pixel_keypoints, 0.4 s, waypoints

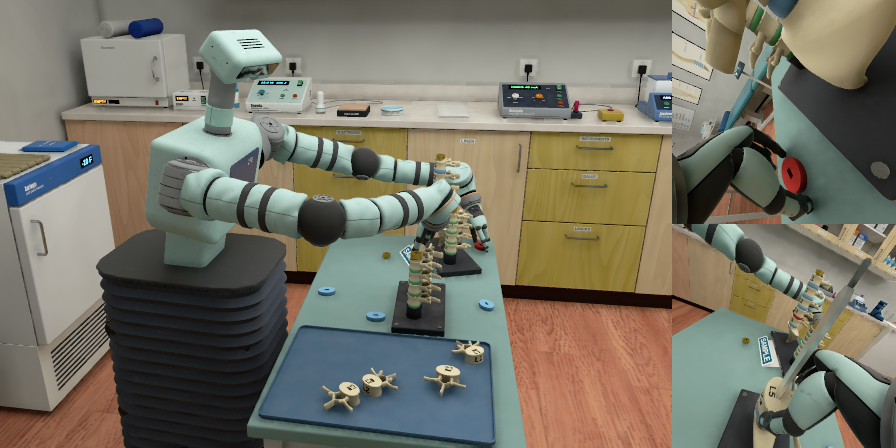R 196 58 1470, -30 81 50, 47 -33 82, 26, tips 13 13 104, 13 66 105, 6 38 52. L 418 59 1801, 25 88 41, -25 -35 90, 37, tips 13 -5 105, 13 -73 105, 5 -37 62. Base. Camera 724, -1 -93 -36

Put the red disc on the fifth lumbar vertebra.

R601477502579543506584537498t500518496i502481496m500500500 L636475501639524498646534503t500498500i501499500m500500500
